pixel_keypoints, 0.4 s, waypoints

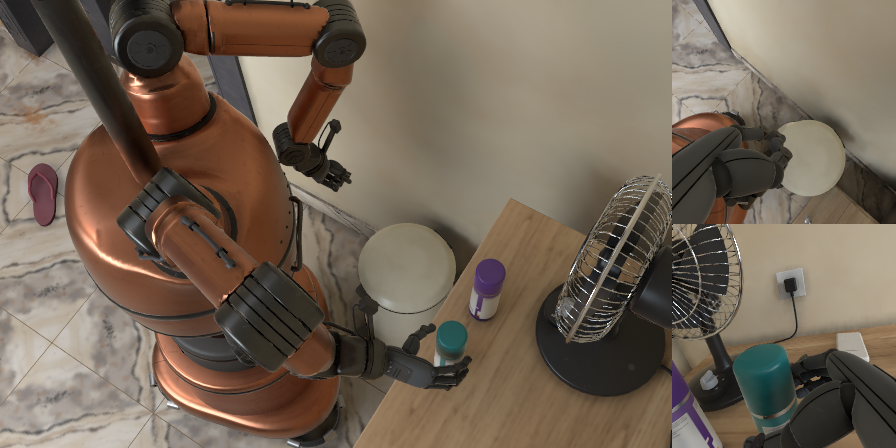R 172 189 1271, 69 -31 65, 66 64 -39, 61, tips 13 2 104, 18 76 105, 3 75 105, -10 75 102. L 39 -86 1817, 83 48 28, 30 3 -95, 0, tips 27 -66 79, 24 -92 102, 4 -33 54, -8 -32 49. Camera 2291, -8 -45 -89

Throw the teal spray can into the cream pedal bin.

R562727502594653501628704503t500505500i500495500m500496500r500497500 L471400500t500499500i500500500m500500500r500500500
